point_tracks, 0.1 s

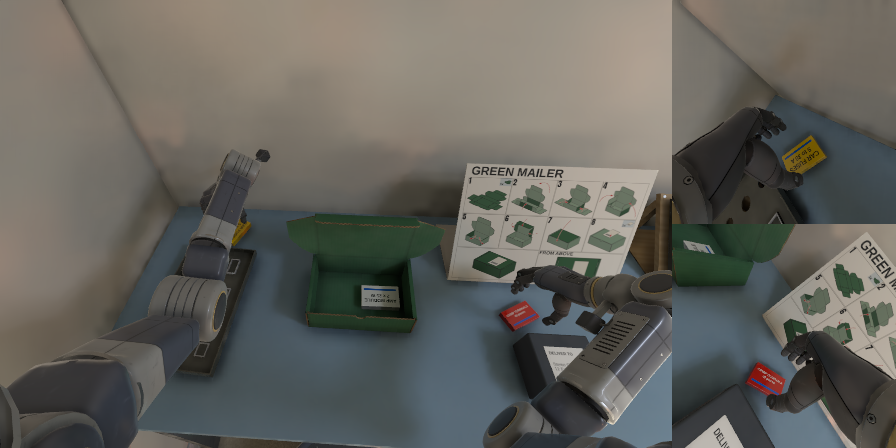R 429 175 669, 0 65 76, -42 -69 59, 66, tips 15 6 124, 21 87 126, 4 87 125, -13 88 122, -27 88 109. L -292 -30 846, 1 66 75, 87 37 -33, 74, tips 15 -2 125, 21 -91 126, 4 -92 125, -12 -92 121, -27 -92 108. Base. Camera 1503, 0 -65 -76
0: (562.0, 274.0, 0.578)
1: (547.6, 320.1, 0.644)
2: (516.1, 287.1, 0.694)
3: (0.015, 0.006, 0.124)
4: (0.021, 0.087, 0.126)
5: (0.004, 0.087, 0.125)
6: (-0.013, 0.088, 0.122)
7: (-0.027, 0.088, 0.109)
10: (216.7, 178.8, 0.756)
11: (242.6, 218.4, 0.830)
12: (216.9, 206.2, 0.861)
13: (0.015, -0.002, 0.125)
14: (0.021, -0.091, 0.126)
15: (0.004, -0.092, 0.125)
16: (-0.012, -0.092, 0.121)
17: (-0.027, -0.092, 0.108)
base: (0.000, 0.000, 0.000)

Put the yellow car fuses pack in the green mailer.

0: (562.4, 274.3, 0.578)
1: (548.0, 320.4, 0.643)
2: (516.3, 287.2, 0.694)
7: (-0.027, 0.090, 0.109)
10: (216.9, 179.1, 0.754)
11: (242.8, 218.6, 0.829)
12: (217.0, 206.1, 0.861)
13: (0.015, -0.001, 0.125)
17: (-0.027, -0.093, 0.108)
